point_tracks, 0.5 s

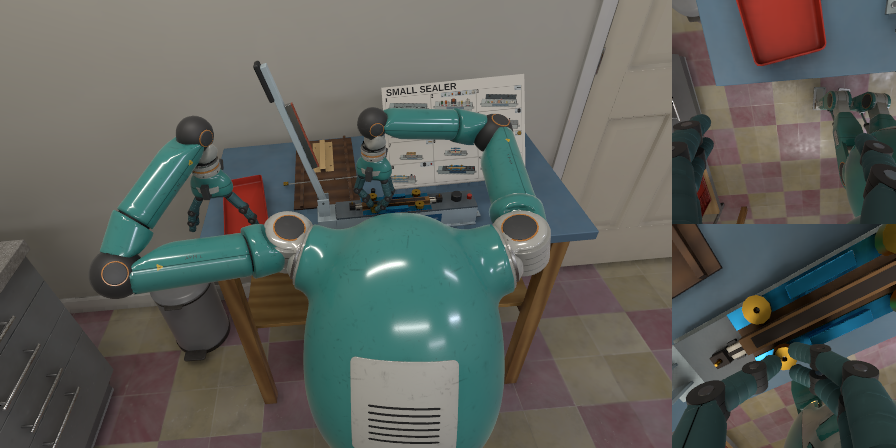R 102 -54 1159, 7 76 65, 93 19 -32, 6, tips 0 -11 144, 12 12 146, -12 12 146. L -260 -2 1021, 8 75 66, 99 0 -11, 126, tips 0 75 145, 12 -74 147, -12 -74 147. Base. Camera 826, -8 -75 -66
0: (372.7, 164.3, 1.081)
1: (368.8, 201.8, 1.163)
2: (378.1, 203.5, 1.155)
3: (0.000, -0.011, 0.144)
4: (0.012, 0.012, 0.146)
5: (-0.012, 0.012, 0.146)
10: (209.4, 180.4, 0.942)
11: (253.6, 222.2, 1.013)
12: (193.1, 222.3, 1.029)
13: (0.000, 0.075, 0.145)
14: (0.012, -0.074, 0.147)
15: (-0.012, -0.074, 0.147)
base: (0.000, 0.000, 0.000)

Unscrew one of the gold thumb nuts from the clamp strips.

0: (372.9, 163.4, 1.081)
1: (372.0, 197.1, 1.175)
2: (375.0, 206.8, 1.143)
3: (0.000, -0.020, 0.146)
4: (0.012, 0.019, 0.147)
5: (-0.012, 0.019, 0.146)
10: (209.3, 180.4, 0.942)
11: (253.5, 222.2, 1.012)
12: (193.0, 222.3, 1.029)
